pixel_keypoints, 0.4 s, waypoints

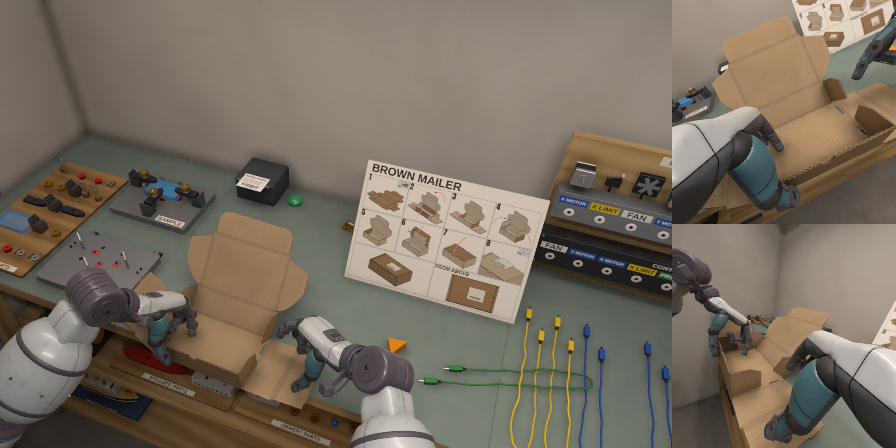R -95 276 1094, -56 53 64, -31 -85 43, 62, tips 21 2 154, 21 115 155, 9 54 93. L -340 258 1155, 12 84 53, -39 53 -75, 43, tips 21 -15 153, 21 -101 155, 9 -54 93. Base. Camera 1009, 3 -74 -68

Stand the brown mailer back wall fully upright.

R496650529460719503456649526t501485498i501514498m500500500 L330615510334696503354665508t500499500i500496501m500501499 B500500500
